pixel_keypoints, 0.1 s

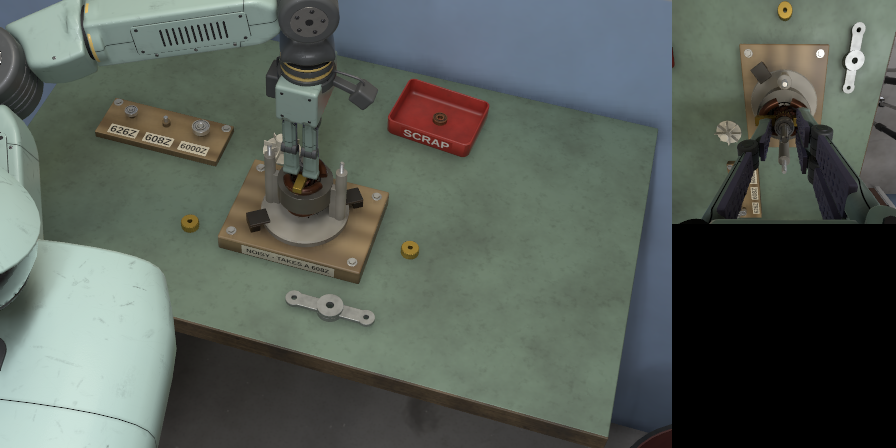R -38 -91 1385, -3 63 77, -29 74 -61, 27. Base. Camera 1166, 3 -63 -78

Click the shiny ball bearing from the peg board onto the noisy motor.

R470286495475370496464408496 B500500500
